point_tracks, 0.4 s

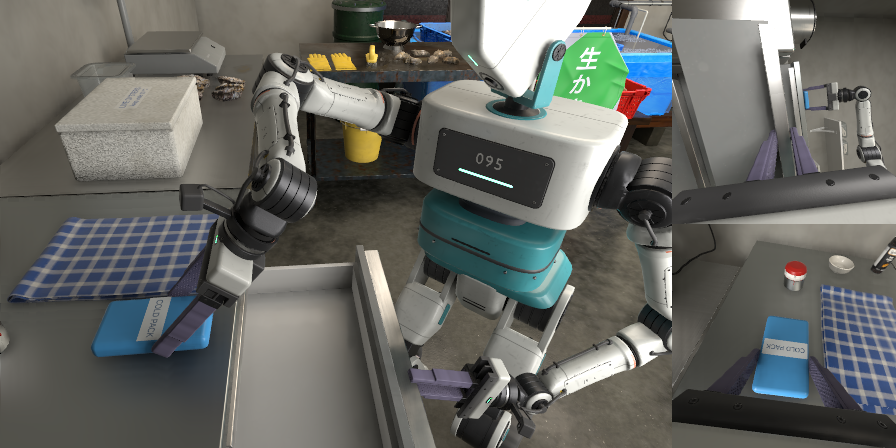R -228 131 607, -65 66 37, -11 -57 82, 90. L 138 287 790, -95 -18 -26, 30 -80 -52, 24. Camera 780, 2 -82 -57
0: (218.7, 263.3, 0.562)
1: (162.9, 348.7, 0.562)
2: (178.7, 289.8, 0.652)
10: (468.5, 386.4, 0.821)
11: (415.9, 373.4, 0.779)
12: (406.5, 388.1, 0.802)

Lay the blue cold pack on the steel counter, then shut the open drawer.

0: (220.7, 273.3, 0.572)
1: (162.7, 369.3, 0.557)
2: (183.2, 289.4, 0.677)
10: (468.1, 386.1, 0.823)
11: (412.8, 377.2, 0.787)
12: (408.6, 383.9, 0.797)
